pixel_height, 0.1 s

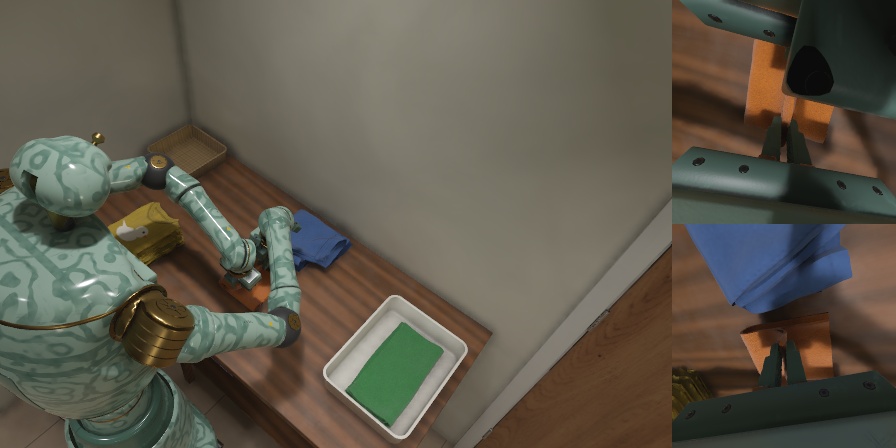R -92 1185 869, -18 98 7, 78 18 -60, 8. L -145 1186 802, -3 96 27, 78 19 -60, 9. Base. Camera 1249, 8 75 66, 99 -10 0

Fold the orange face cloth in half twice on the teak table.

R265267052501500501497 L244285052501501501496 B500500500
